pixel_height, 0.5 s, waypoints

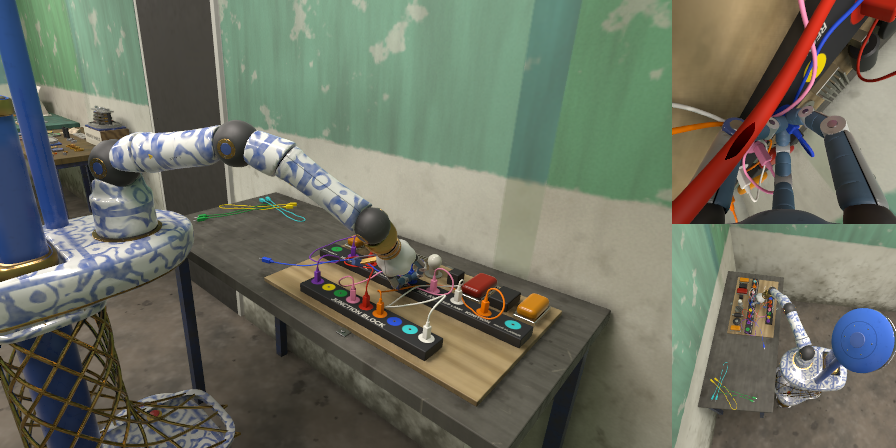R 184 505 932, 43 74 52, 47 -68 57, 2, tips 0 -3 141, 11 4 145, -10 4 145. Base. Camera 558, 0 37 93, 100 -1 0

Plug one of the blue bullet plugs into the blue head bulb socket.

R409275052500500500523t500481507i506506502m492507502 B500500500
